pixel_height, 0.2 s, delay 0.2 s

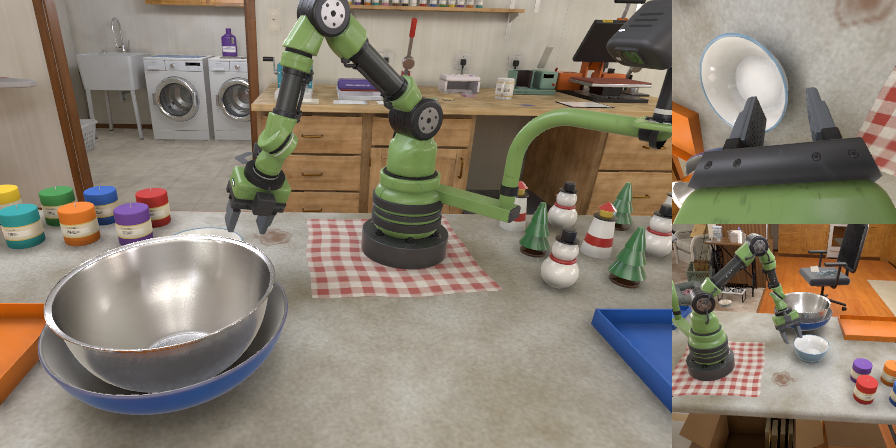R -157 329 745, -38 90 22, 86 25 44, 49. Camera 426, 1 40 91, 100 -2 0

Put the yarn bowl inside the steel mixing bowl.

R238239056500500500497
